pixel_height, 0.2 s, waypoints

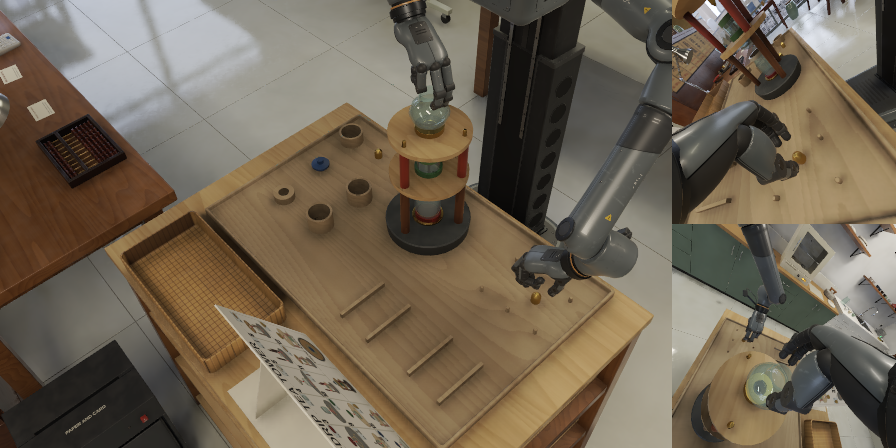R 108 783 995, 0 100 -2, 36 -2 -93, 57, tips 16 10 123, 27 83 125, 6 83 125, -13 40 66. L 310 1105 769, 0 100 0, 77 0 -64, 33, tips 17 -22 124, 26 -72 125, 6 -71 125, -13 -40 67. Base. Camera 1173, -7 75 65, 100 9 0

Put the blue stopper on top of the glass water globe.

R428080408500500500501t500500500i500501500m500500500r500500501 L540283069500500500499t500500500i500501499m500500500r500500499 B500500500
